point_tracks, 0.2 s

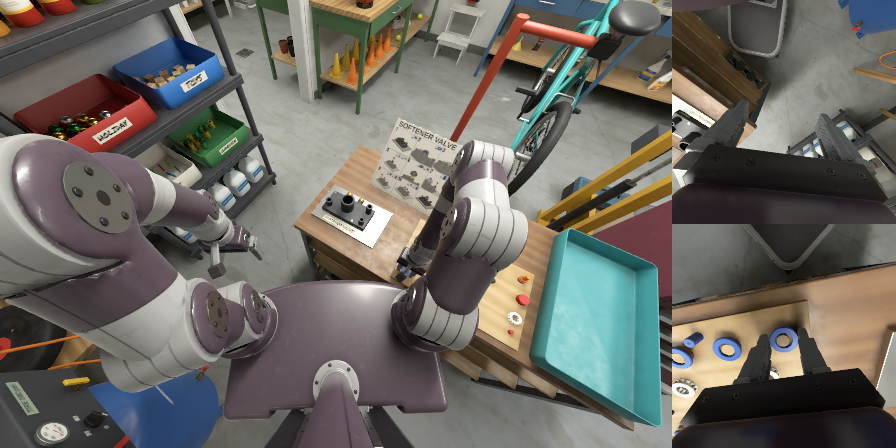R 260 172 846, 0 48 88, -84 -47 26, 39. L -257 82 611, 0 48 88, -100 3 -1, 94. Base. Camera 856, 0 -48 -88
0: (414.6, 257.9, 0.741)
1: (412.1, 273.3, 0.838)
2: (397.5, 264.9, 0.854)
10: (219.7, 234.1, 0.506)
11: (218.3, 254.2, 0.610)
12: (260.9, 253.0, 0.612)
base: (0.000, 0.000, 0.000)

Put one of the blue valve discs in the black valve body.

0: (415.3, 256.6, 0.733)
1: (412.2, 272.0, 0.831)
2: (398.4, 264.0, 0.845)
